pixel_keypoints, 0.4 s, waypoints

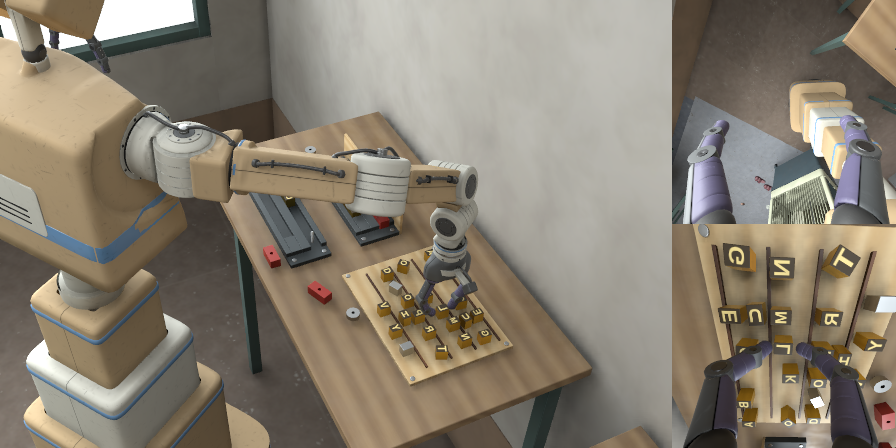R 205 159 1615, 0 74 68, -92 27 -29, 27, tips 0 -22 146, 0 22 147. L -555 -361 1811, 0 74 68, 85 35 -38, 126, tips 0 75 146, 0 -74 147. Base. Camera 1239, 0 -73 -68

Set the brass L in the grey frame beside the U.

R610556500613617500595626501t500504499i500494498 L233175500270264500220237500 B500500500
